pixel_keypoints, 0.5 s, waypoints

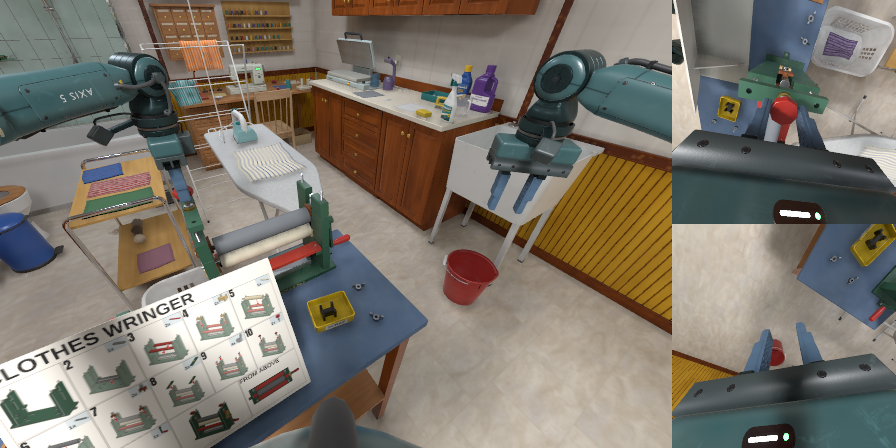R 316 -37 487, -1 79 62, -97 -17 20, 34. L -317 -69 541, -2 80 60, -53 -52 67, 36. Base. Camera 625, 0 -78 -62

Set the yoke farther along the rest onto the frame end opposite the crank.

R699374499 L324370507345453484347459529 B500500500
